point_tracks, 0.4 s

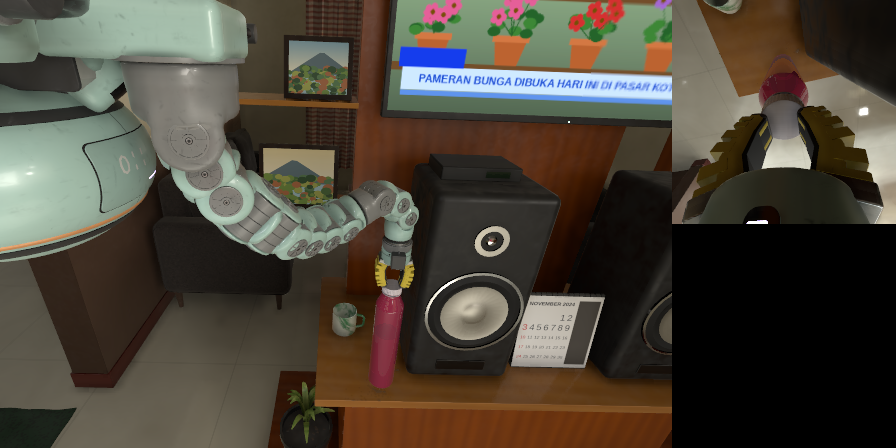R 141 141 878, -2 90 44, 100 5 -4, 29. Camera 844, 4 -90 -43
0: (396.6, 237.5, 0.824)
1: (382.0, 279.4, 0.879)
2: (401.7, 280.4, 0.877)

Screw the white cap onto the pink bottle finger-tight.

0: (395.7, 239.0, 0.824)
1: (381.3, 280.7, 0.878)
2: (399.7, 281.7, 0.877)
